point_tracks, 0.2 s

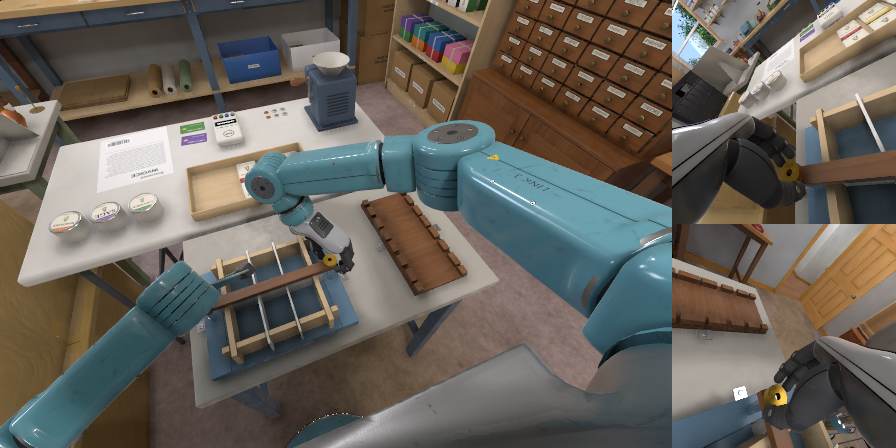R -10 75 607, 0 62 78, 86 40 -32, 30, tips 15 24 125, 23 69 125, 6 68 125. L -260 149 549, 0 62 79, 78 49 -39, 30, tips 15 -24 124, 24 -69 125, 6 -69 125. Base. Camera 622, 0 -62 -79
0: (329.1, 223.5, 0.513)
1: (320.1, 253.7, 0.615)
2: (340.4, 264.0, 0.599)
3: (0.015, 0.024, 0.125)
4: (0.023, 0.069, 0.125)
5: (0.006, 0.068, 0.125)
10: (170.6, 270.3, 0.455)
11: (206.7, 309.0, 0.540)
12: (191.1, 293.3, 0.559)
13: (0.015, -0.024, 0.124)
14: (0.024, -0.069, 0.125)
15: (0.006, -0.069, 0.125)
base: (0.000, 0.000, 0.000)

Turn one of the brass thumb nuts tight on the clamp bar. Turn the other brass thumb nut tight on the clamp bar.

0: (329.2, 223.6, 0.513)
1: (321.8, 254.6, 0.613)
2: (338.8, 263.3, 0.600)
3: (0.016, 0.034, 0.122)
4: (0.024, 0.068, 0.125)
5: (0.006, 0.067, 0.124)
10: (170.3, 270.3, 0.455)
11: (204.4, 306.9, 0.542)
12: (192.8, 295.3, 0.556)
13: (0.016, -0.037, 0.120)
14: (0.023, -0.064, 0.124)
15: (0.006, -0.065, 0.123)
